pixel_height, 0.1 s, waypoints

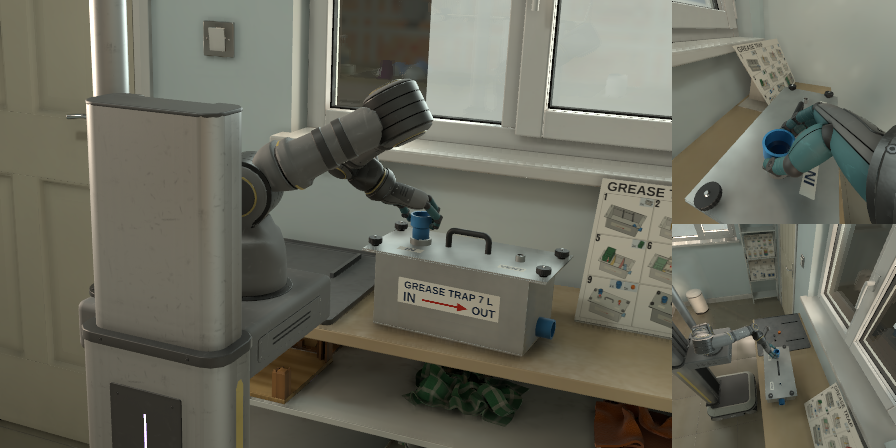R 182 490 1741, 31 75 59, 88 0 -47, 35, tips 13 14 104, 17 61 106, 3 62 105. Base. Camera 692, 1 28 96, 100 -3 0

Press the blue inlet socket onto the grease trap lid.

R421223192500500500483t503538486i499476491m501486495
